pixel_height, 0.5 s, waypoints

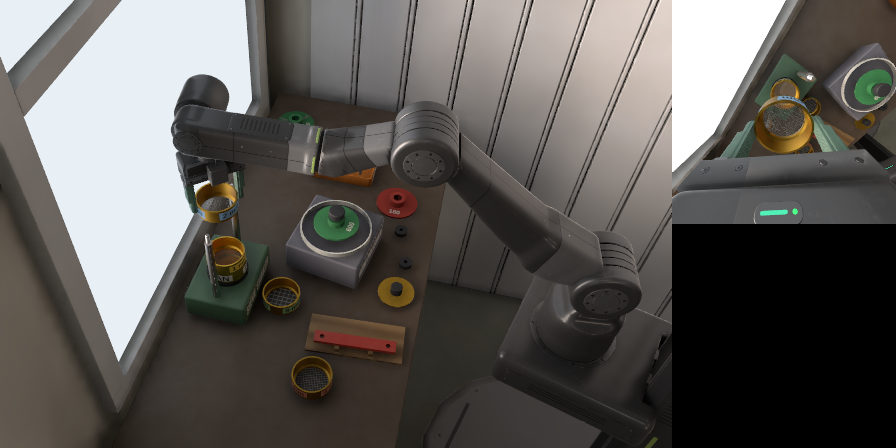R -192 956 905, 0 100 0, 90 -1 44, 79. Camera 1250, 2 75 66, 100 -3 0

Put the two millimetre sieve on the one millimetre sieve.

R222231188500500500487
